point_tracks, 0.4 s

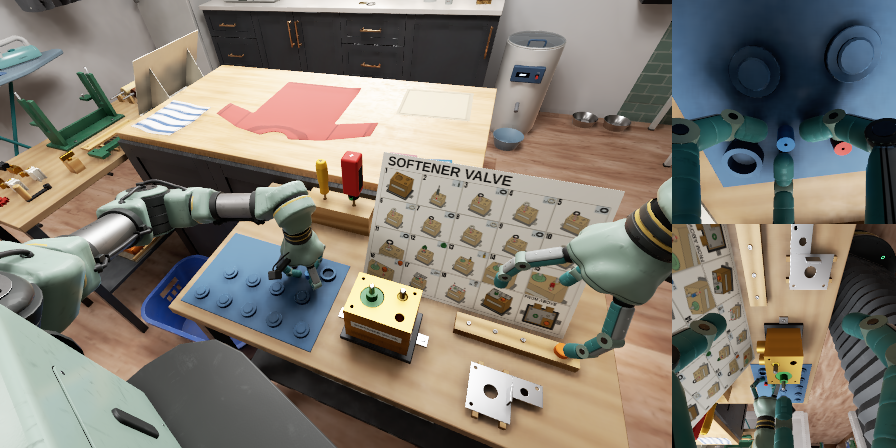R 288 104 435, -18 60 78, -79 39 -48, 110, tips 0 -63 147, 55 31 147, -55 31 147. L -67 126 780, 8 69 72, -100 2 9, 30, tips 0 23 133, 20 -12 132, -19 -12 132. Base. Camera 651, -8 -69 -72
0: (626.1, 253.2, 0.341)
1: (568.7, 277.2, 0.466)
2: (523.4, 325.6, 0.404)
3: (0.000, -0.063, 0.147)
4: (0.055, 0.031, 0.147)
5: (-0.055, 0.031, 0.147)
10: (299.8, 243.0, 0.693)
11: (297.5, 274.8, 0.782)
12: (317.8, 274.7, 0.777)
13: (0.000, 0.023, 0.133)
14: (0.020, -0.012, 0.132)
15: (-0.019, -0.012, 0.132)
base: (0.000, 0.000, 0.000)

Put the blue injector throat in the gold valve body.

0: (625.9, 253.2, 0.341)
1: (568.5, 277.2, 0.466)
2: (523.2, 325.6, 0.404)
4: (0.055, 0.031, 0.146)
5: (-0.055, 0.031, 0.146)
10: (299.9, 243.1, 0.693)
11: (299.6, 274.9, 0.781)
12: (315.9, 274.8, 0.778)
13: (0.000, 0.017, 0.133)
14: (0.016, -0.010, 0.132)
15: (-0.015, -0.009, 0.132)
